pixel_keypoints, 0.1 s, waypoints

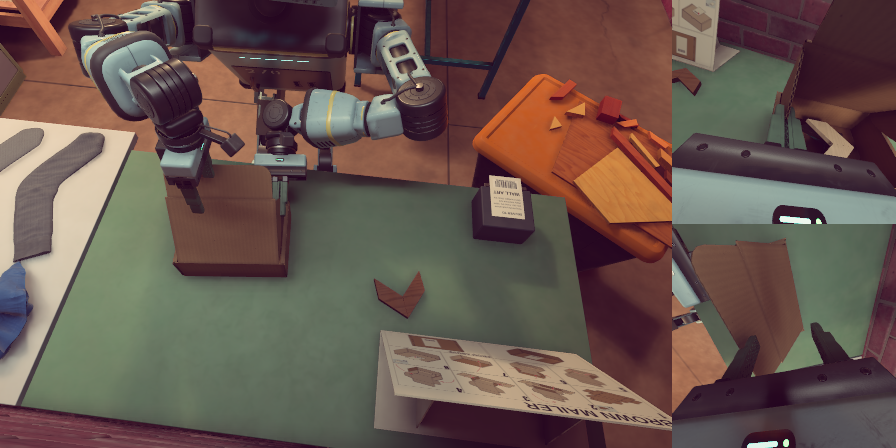R -239 -62 730, -3 57 82, -4 82 -57, 72. L -122 -29 882, -1 99 -14, -100 -2 -2, 2. Base. Camera 899, 2 -46 -89

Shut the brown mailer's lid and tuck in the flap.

R354376522376420518366478519 L445399500439479499446479499 B500500500
